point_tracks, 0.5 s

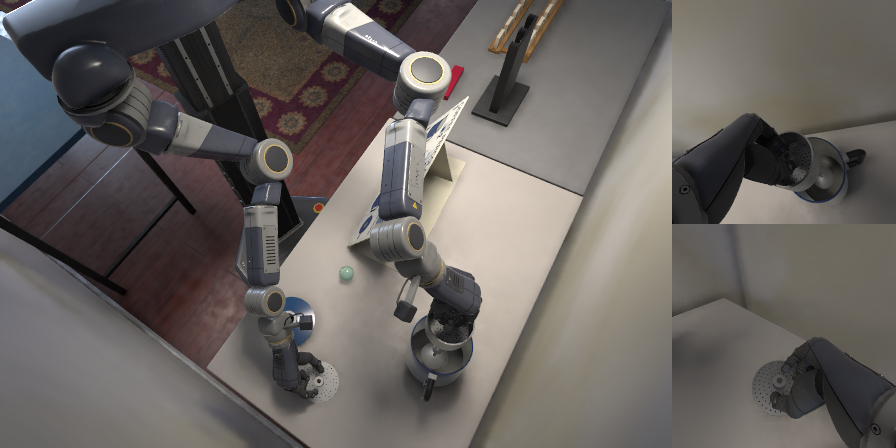R -45 362 964, 60 48 64, -25 87 -42, 20, tips 15 22 124, 15 71 125, 6 43 74, -9 40 66, -21 39 59. L 215 182 783, 6 62 78, -97 -15 19, 3, tips 15 -34 125, 15 -60 126, 6 -45 64, -10 -42 58, -22 -41 53. Base. Camera 1028, -11 -46 -88
0: (280.2, 365.9, 0.887)
1: (318.0, 370.7, 0.972)
2: (313.3, 388.5, 0.955)
3: (0.015, 0.022, 0.124)
4: (0.015, 0.071, 0.125)
5: (0.006, 0.043, 0.074)
6: (-0.009, 0.040, 0.066)
7: (-0.021, 0.039, 0.059)
10: (461.1, 288.0, 0.689)
11: (443.3, 318.7, 0.785)
12: (456.1, 321.2, 0.781)
13: (0.015, -0.034, 0.125)
14: (0.015, -0.060, 0.126)
15: (0.006, -0.045, 0.064)
16: (-0.010, -0.042, 0.058)
17: (-0.022, -0.041, 0.053)
base: (0.000, 0.000, 0.000)

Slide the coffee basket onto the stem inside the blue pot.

0: (280.3, 366.0, 0.887)
1: (317.9, 371.4, 0.972)
2: (313.5, 388.2, 0.956)
3: (0.015, 0.025, 0.124)
4: (0.015, 0.069, 0.125)
5: (0.006, 0.043, 0.073)
6: (-0.010, 0.040, 0.065)
10: (453.7, 303.3, 0.696)
11: (436.9, 331.7, 0.792)
12: (447.9, 334.7, 0.788)
13: (0.016, -0.042, 0.122)
14: (0.016, -0.052, 0.124)
15: (0.006, -0.045, 0.065)
16: (-0.011, -0.042, 0.057)
17: (-0.021, -0.041, 0.053)
